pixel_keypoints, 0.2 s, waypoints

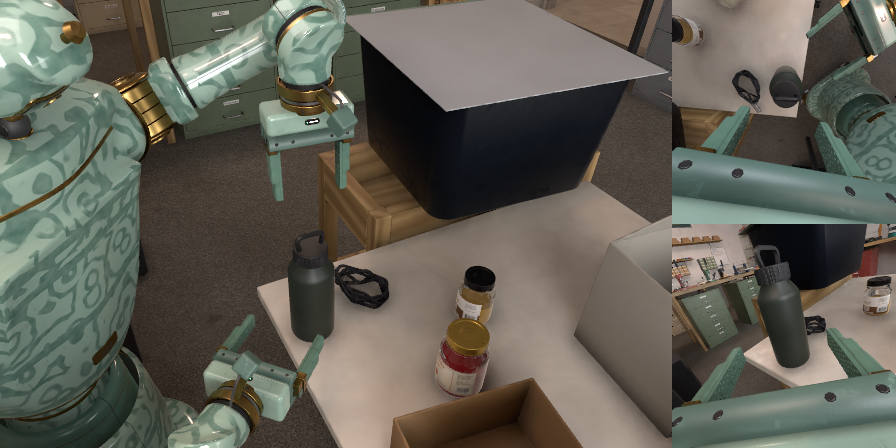R -77 158 813, 35 -51 78, 94 22 -28, 97. L -36 -55 776, 1 79 62, -95 20 -25, 78. Camera 723, 0 -79 -62

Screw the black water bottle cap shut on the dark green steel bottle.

done
